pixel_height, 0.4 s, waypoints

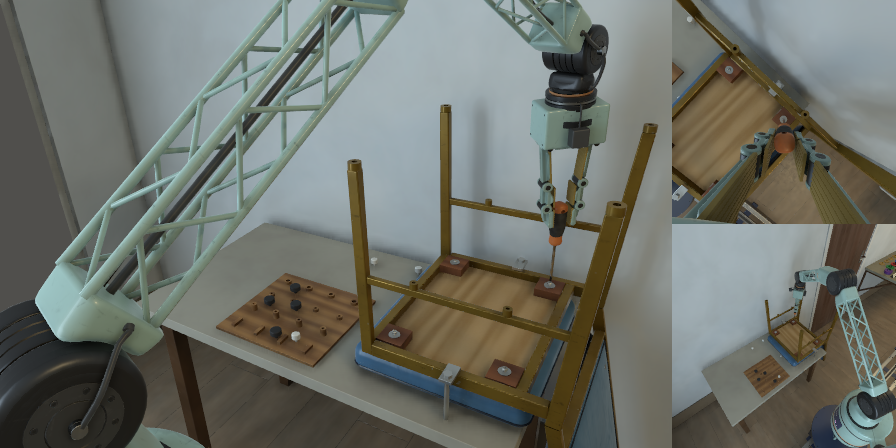R 441 512 1035, 6 100 5, 100 -6 3, 32. Base. Camera 803, -2 44 90, 100 6 0

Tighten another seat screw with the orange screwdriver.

R560211293496425494468 B500500500
